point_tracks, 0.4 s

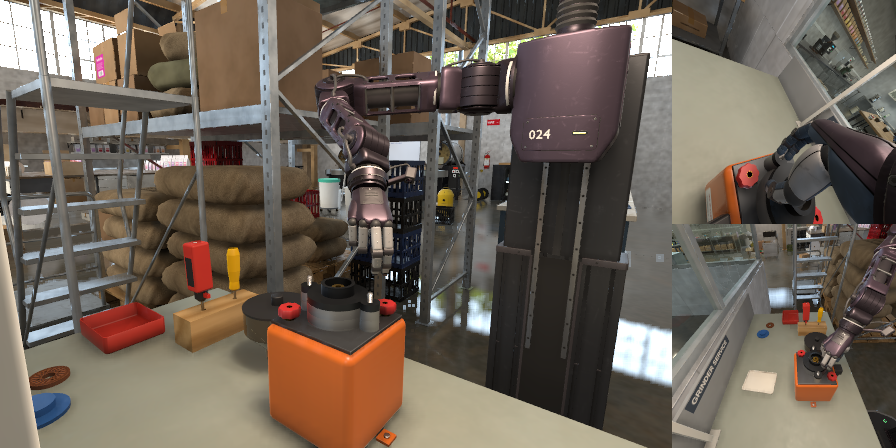R 64 60 553, 0 98 18, 1 18 -98, 34, tips 13 17 104, 20 63 105, 5 64 104, -8 34 55, -18 33 49. Base. Camera 409, 0 -98 -18
0: (379.0, 183.6, 0.532)
1: (375.0, 257.5, 0.580)
2: (379.4, 267.6, 0.527)
3: (0.013, 0.017, 0.104)
4: (0.020, 0.063, 0.105)
5: (0.005, 0.064, 0.104)
6: (-0.008, 0.034, 0.055)
7: (-0.018, 0.033, 0.049)
base: (0.000, 0.000, 0.000)

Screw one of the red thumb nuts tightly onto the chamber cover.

0: (386.0, 197.1, 0.536)
1: (378.9, 268.4, 0.589)
2: (389.4, 281.6, 0.527)
3: (0.013, 0.011, 0.105)
4: (0.020, 0.067, 0.105)
5: (0.005, 0.068, 0.105)
7: (-0.018, 0.033, 0.050)
